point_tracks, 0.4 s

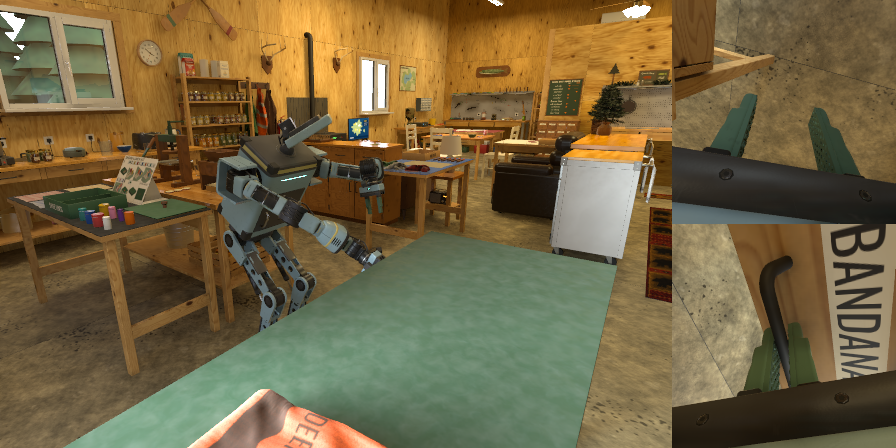R 225 229 1632, 70 60 -38, 36 -76 -53, 10. L 183 -61 1850, 16 98 8, -76 8 64, 49. Base. Camera 1374, -2 -96 -29
0: (368.2, 260.1, 1.678)
1: (388.1, 281.1, 1.640)
2: (391.3, 276.1, 1.624)
10: (370.1, 184.6, 1.840)
11: (368.1, 210.7, 1.872)
12: (380.4, 209.3, 1.828)
base: (0.000, 0.000, 0.000)

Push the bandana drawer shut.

0: (371.5, 260.9, 1.671)
1: (391.8, 281.6, 1.632)
2: (394.6, 277.2, 1.618)
10: (370.4, 184.9, 1.840)
11: (368.4, 211.1, 1.872)
12: (380.7, 209.7, 1.828)
